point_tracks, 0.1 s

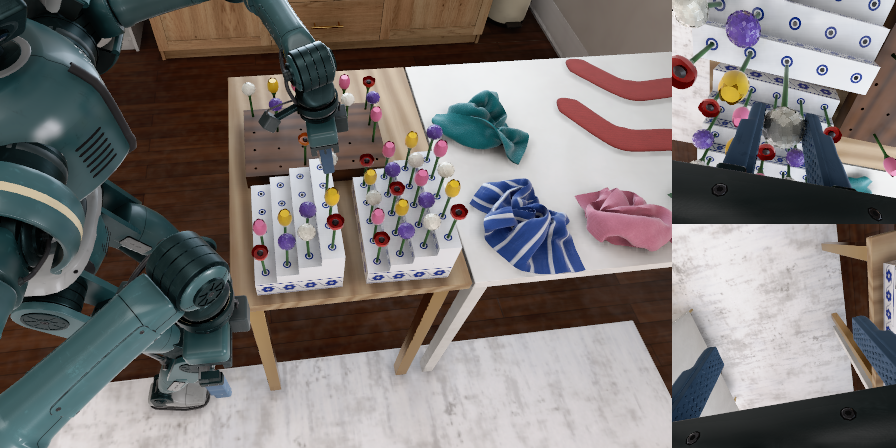R -151 161 641, -3 56 83, -12 -83 55, 110. L -17 -121 891, 10 54 83, -13 -82 55, 32. Base. Camera 945, 3 -56 -83
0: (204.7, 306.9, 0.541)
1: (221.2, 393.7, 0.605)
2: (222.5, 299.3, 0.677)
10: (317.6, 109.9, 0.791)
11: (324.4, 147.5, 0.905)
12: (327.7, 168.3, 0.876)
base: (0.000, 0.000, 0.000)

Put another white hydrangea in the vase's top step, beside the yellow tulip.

0: (204.7, 306.6, 0.541)
1: (221.2, 393.5, 0.605)
2: (222.6, 299.1, 0.676)
10: (317.5, 112.5, 0.796)
11: (324.6, 151.6, 0.907)
12: (327.1, 168.4, 0.884)
